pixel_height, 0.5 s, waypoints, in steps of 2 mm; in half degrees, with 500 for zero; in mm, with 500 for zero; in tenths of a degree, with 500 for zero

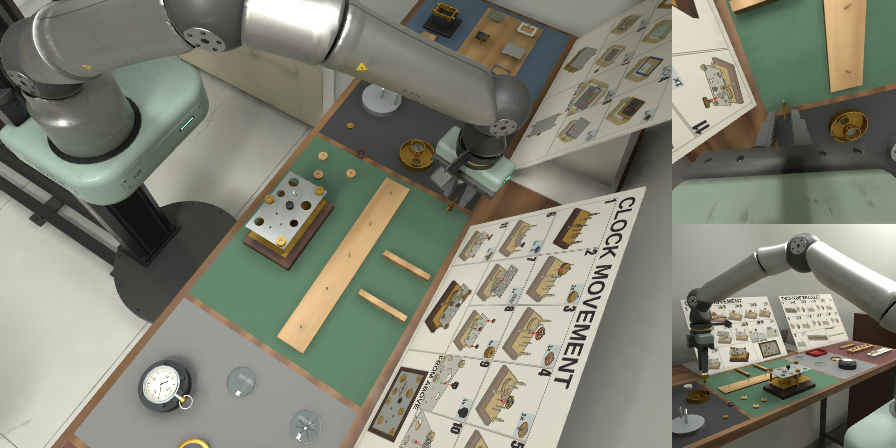R 215 684 407, 0 100 0, -75 0 66, 20. Base. Camera 1586, 1 89 46, 100 -1 0

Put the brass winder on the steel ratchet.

R453199443500500501493 B500500500
